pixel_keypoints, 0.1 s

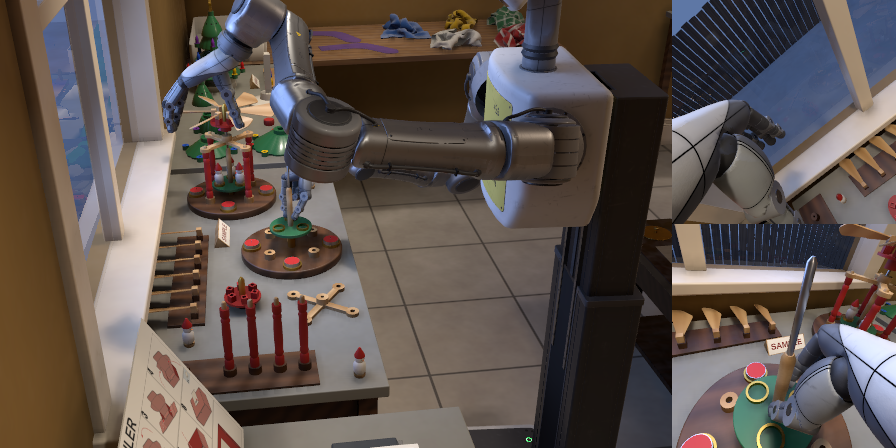R -114 -28 1990, -23 97 13, -82 -26 51, 3, tips 16 36 135, 17 61 136, 7 49 68, -11 46 60. L -242 -192 1505, 2 89 46, 100 -3 2, 104, tips 9 10 133, 25 -112 135, 6 -113 135, -11 -113 131. Base. Camera 1015, -2 -89 -47

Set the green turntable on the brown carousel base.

R464414501456486502451484500t500512497i502488496m500499500r500499501 L365253500404345500338347500
